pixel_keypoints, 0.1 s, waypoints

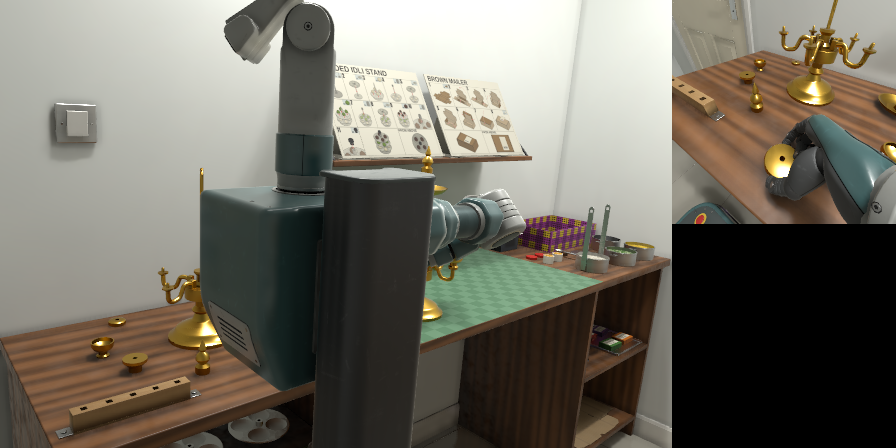R -130 290 1118, -35 91 -22, -80 -17 58, 34, tips 17 12 124, 15 78 125, 6 44 70, -10 40 62, -21 39 56. Base. Camera 534, 5 -98 -21

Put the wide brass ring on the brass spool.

R459616500444702504430693496t499525496i502477496m500500497r500500497l501501498 B500499500
